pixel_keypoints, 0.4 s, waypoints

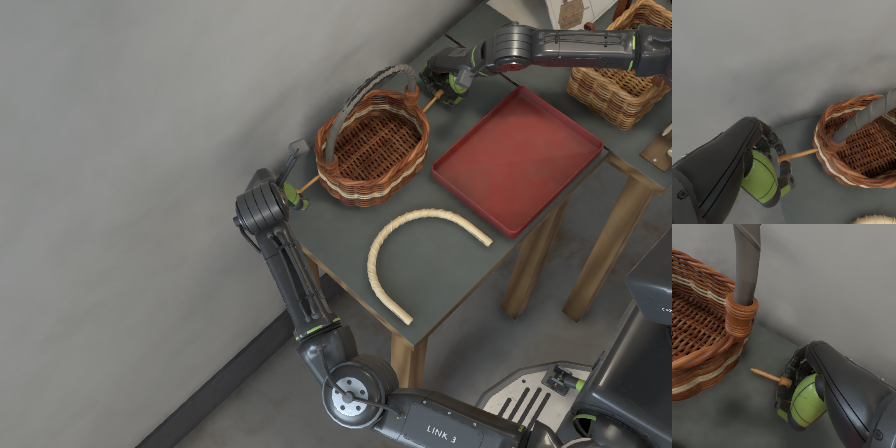R 197 -243 1614, -11 59 80, -70 -62 35, 2, tips 18 34 106, 19 57 108, 6 45 63, -10 42 56, -22 41 51. L -66 -46 1429, 53 20 82, 68 48 -56, 2, tips 18 -34 106, 19 -57 108, 6 -45 62, -10 -42 56, -22 -42 51. Camera 2088, -5 -47 -88

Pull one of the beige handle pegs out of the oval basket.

R613251509603322509596315508t500503498i501496498m500500500r500500500l501499500 L419433500464462501458455499t500495498i501504498m500500500r500500500l501501501
